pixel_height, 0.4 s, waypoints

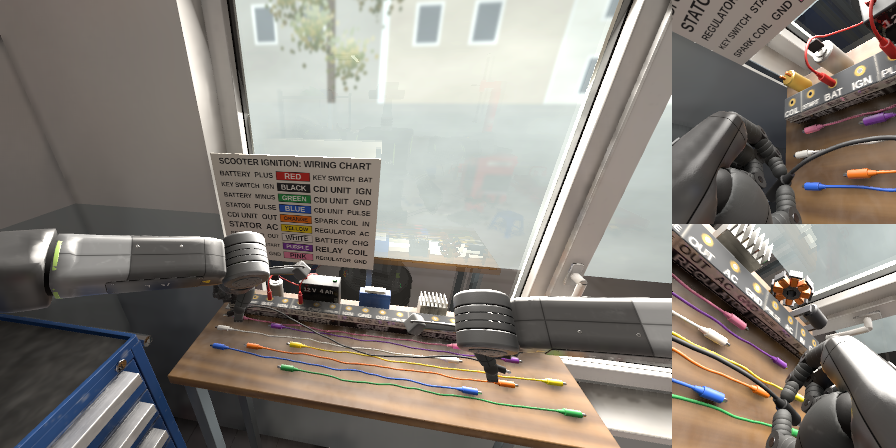R 289 450 328, 33 93 -15, 44 -1 90, 1, tips 18 34 106, 19 57 108, 7 45 65, -10 42 58, -22 41 52. L -211 420 433, -26 96 -9, 33 0 -94, 1, tips 17 -35 106, 18 -57 107, 7 -44 64, -10 -42 57, -22 -42 52. Base. Camera 547, 0 43 90, 100 0 0

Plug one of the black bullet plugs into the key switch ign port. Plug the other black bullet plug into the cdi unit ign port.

R473334135510532516499t501504498i501496498m500500500r500500500l501499500 L253282148519465465499t500498499i500503498m500500500r500500500l500500500 B500500500
